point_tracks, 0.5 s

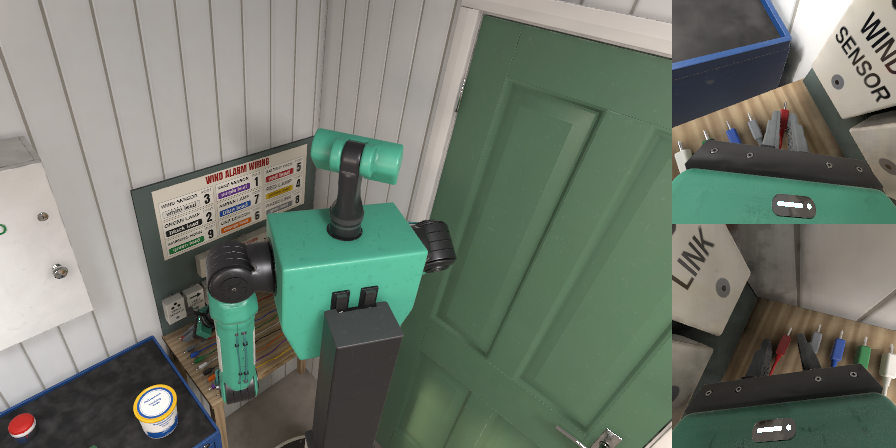R -121 222 1935, 15 24 96, 93 28 -22, 38. L -548 414 1582, -74 57 37, -13 -65 75, 12. Base. Camera 1342, 9 -80 -59
0: (302.3, 268.5, 1.820)
1: (302.3, 270.4, 1.941)
2: (314.1, 274.3, 1.929)
10: (206.5, 319.6, 1.538)
11: (186.7, 331.8, 1.594)
12: (185.6, 339.1, 1.571)
base: (0.000, 0.000, 0.000)

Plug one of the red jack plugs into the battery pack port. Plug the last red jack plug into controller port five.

0: (302.2, 268.6, 1.820)
1: (306.0, 271.7, 1.937)
2: (310.1, 273.1, 1.933)
10: (206.5, 319.6, 1.538)
11: (186.5, 333.1, 1.590)
12: (185.8, 337.7, 1.575)
